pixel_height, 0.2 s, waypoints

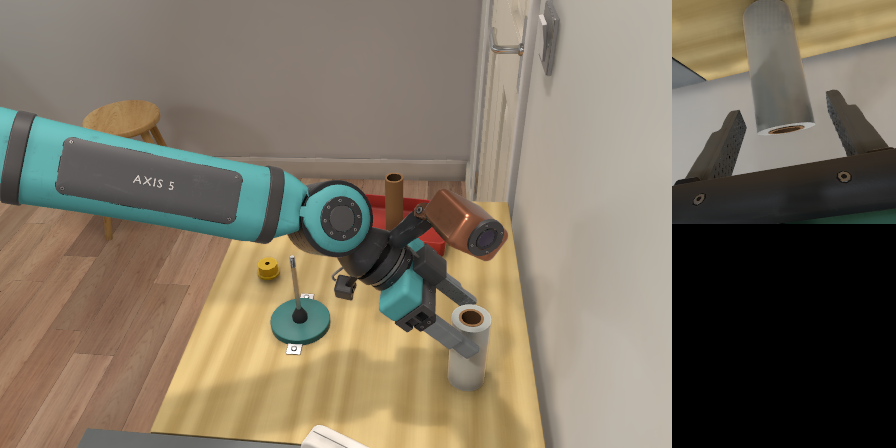R 126 568 551, 72 68 -10, 14 0 99, 72. Camera 669, -4 59 80, 100 6 0

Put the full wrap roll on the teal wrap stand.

R477333083500500500500
